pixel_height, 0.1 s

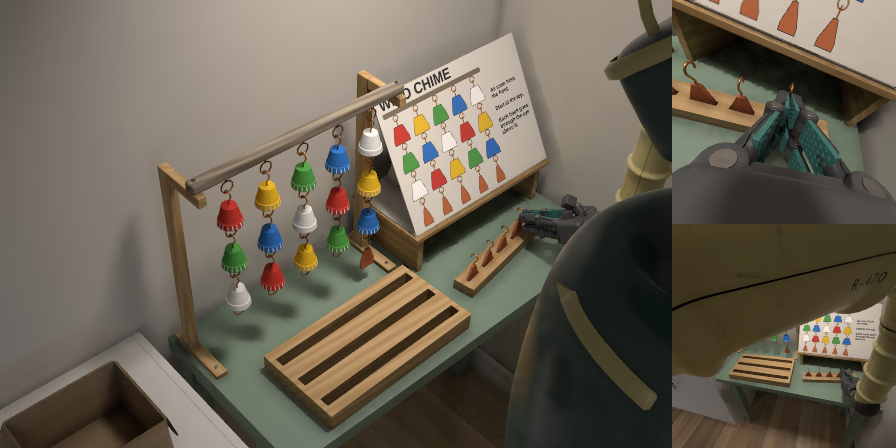R 433 1327 1532, -70 43 57, 63 0 77, 2. Camera 1403, 0 66 75, 100 -1 0

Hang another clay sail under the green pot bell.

R531208116500500500498
